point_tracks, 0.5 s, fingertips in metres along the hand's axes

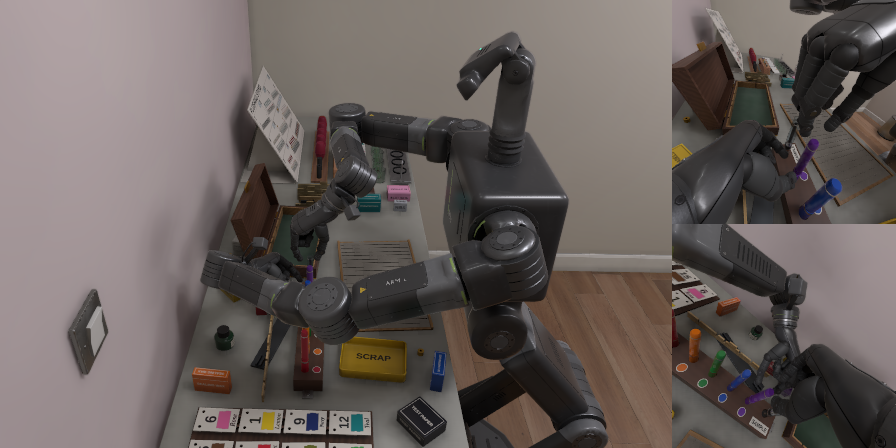R -62 73 1328, -1 83 56, -100 4 -8, 12, tips 15 28 125, 15 67 126, 6 43 74, -10 40 66, -22 39 60. L -92 141 1373, 73 57 37, -1 55 -83, 11, tips 15 -29 124, 15 -66 125, 7 -44 74, -10 -40 66, -21 -39 59. Base. Camera 980, 2 -83 -56
0: (307.2, 210.8, 1.261)
1: (314.8, 254.5, 1.329)
2: (300.9, 255.0, 1.327)
3 thumb: (0.015, 0.028, 0.125)
4 index: (0.015, 0.067, 0.126)
5 middle: (0.006, 0.043, 0.074)
6 ring: (-0.010, 0.040, 0.066)
7 little: (-0.022, 0.039, 0.060)
10: (256.9, 254.6, 1.329)
11: (296.0, 286.7, 1.360)
12: (296.8, 278.3, 1.386)
13 thumb: (0.015, -0.029, 0.124)
14 index: (0.015, -0.066, 0.125)
15 middle: (0.007, -0.044, 0.074)
16 ring: (-0.010, -0.040, 0.066)
17 little: (-0.021, -0.039, 0.059)
base: (0.000, 0.000, 0.000)

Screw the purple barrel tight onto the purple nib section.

0: (308.3, 218.2, 1.269)
1: (315.7, 261.3, 1.337)
2: (301.8, 261.9, 1.334)
4 index: (0.014, 0.067, 0.126)
5 middle: (0.006, 0.044, 0.074)
7 little: (-0.021, 0.039, 0.060)
10: (266.8, 263.0, 1.339)
11: (305.4, 294.4, 1.371)
12: (306.1, 285.8, 1.397)
15 middle: (0.007, -0.043, 0.074)
